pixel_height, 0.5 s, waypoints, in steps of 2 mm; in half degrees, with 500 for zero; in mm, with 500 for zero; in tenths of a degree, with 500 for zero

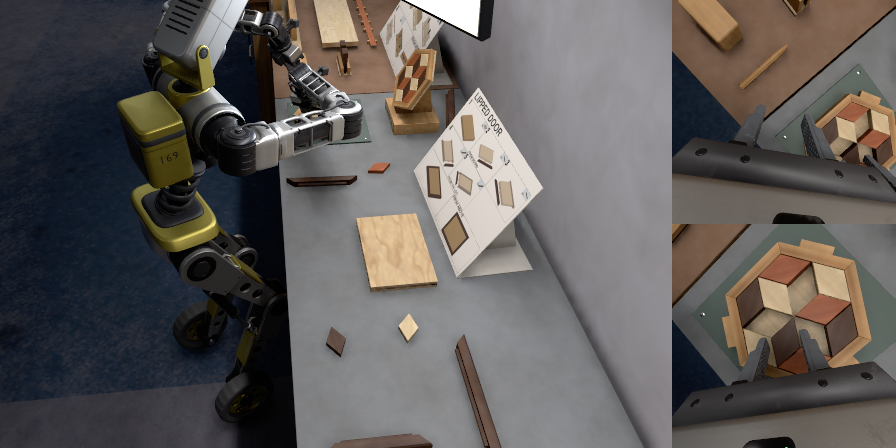R -58 1015 1579, 18 89 41, 91 0 -41, 43. L -129 954 1747, 31 91 29, 69 0 -72, 51. Base. Camera 1897, 0 69 73, 100 0 0

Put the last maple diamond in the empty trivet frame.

R325114462500503500505 L304078470500510500500 B500500500
